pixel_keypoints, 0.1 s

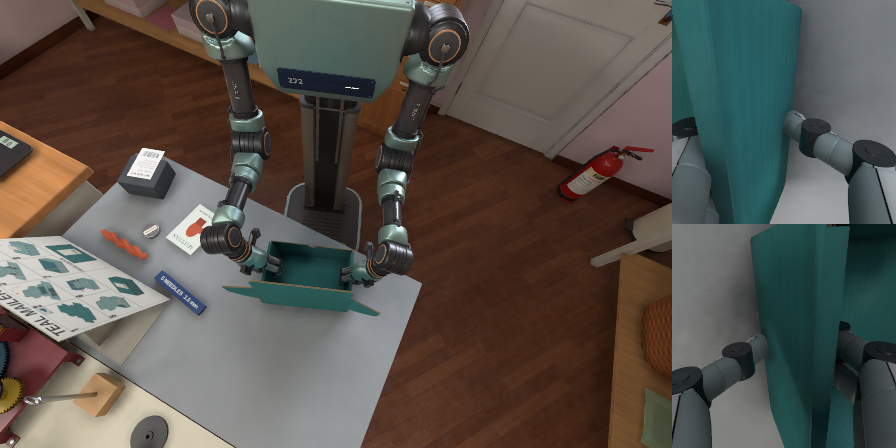R -195 140 903, 30 45 84, 95 -6 -31, 18, tips 0 -19 143, 12 17 145, -12 17 145. L 42 173 913, -40 39 83, 91 25 33, 2, tips 0 7 141, 12 -13 145, -12 -13 146. Base. Camera 914, 7 -44 -90

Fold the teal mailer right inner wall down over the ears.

R411547499430569496437568502t500525488i500482493m500481493 L531568513514584510510583514t500481489i500521490m500522489 B500500500
